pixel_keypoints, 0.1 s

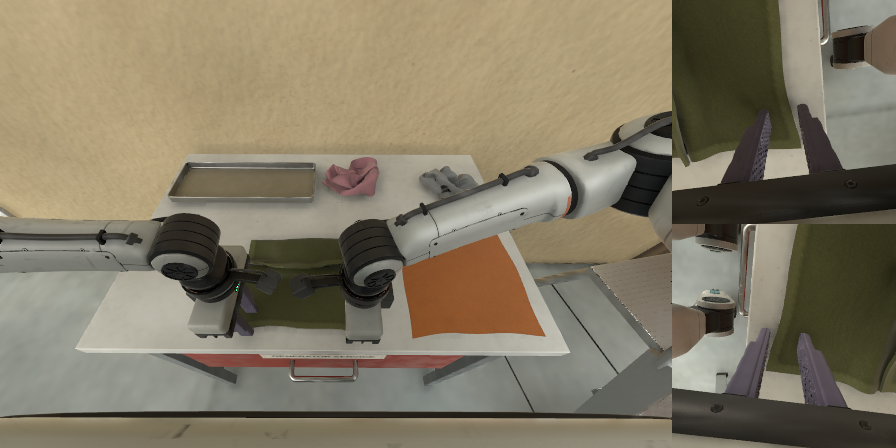R 36 191 496, -1 61 79, 1 -79 61, 33. L -170 185 500, 0 62 79, 0 79 -62, 33. Base. Head 0 52. Camera 1330, 0 -62 -79

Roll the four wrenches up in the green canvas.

R523611508 L393606508410663507415622506 B500500500 E500501
